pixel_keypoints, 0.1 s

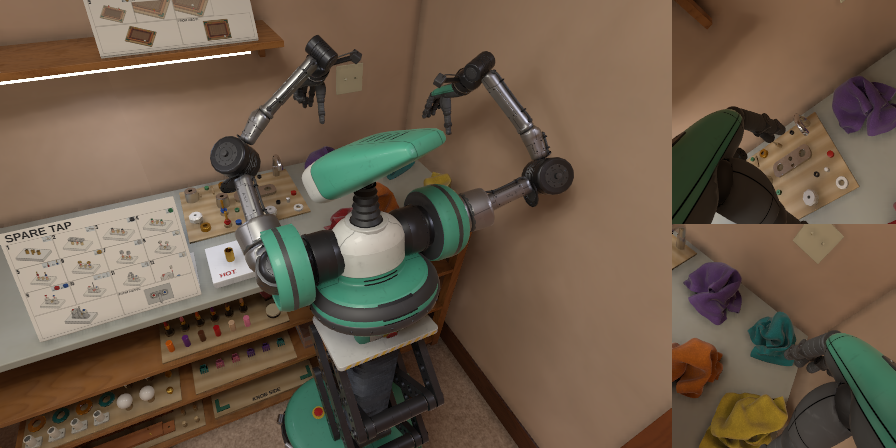R 303 -306 1165, 0 75 66, -40 -60 69, 96, tips 15 -12 123, 21 106 124, 4 106 125, -13 107 122, -28 104 102. L -63 -329 1132, 0 76 66, 40 60 -69, 96, tips 15 12 123, 24 -105 124, 6 -106 125, -10 -40 75, -21 -37 72. Base. Camera 920, 0 -75 -66

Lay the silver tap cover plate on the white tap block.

Lt500500500i500500500m500500500r500501495l500499490 B500500500
